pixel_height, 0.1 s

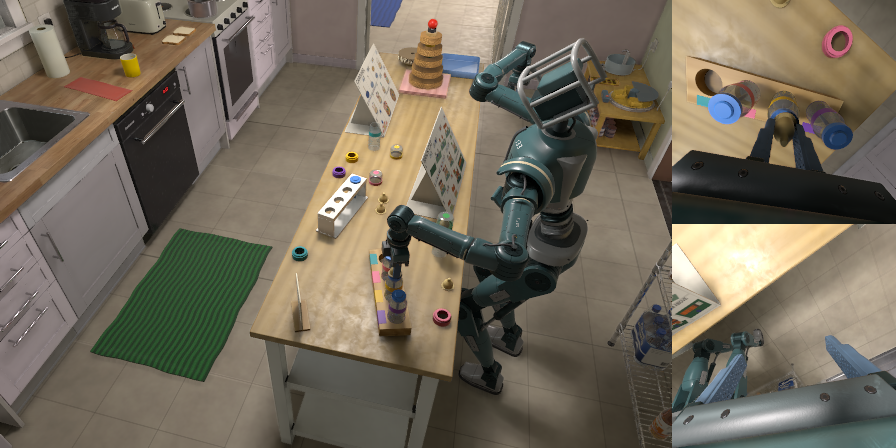R 740 1044 1927, 0 100 0, 56 0 83, 110. L 178 1140 1047, 0 100 0, 9 0 -100, 26. Base. Camera 1297, 0 67 74, 100 0 0

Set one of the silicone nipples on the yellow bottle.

R512098254 L395270154500500500517 B500500500
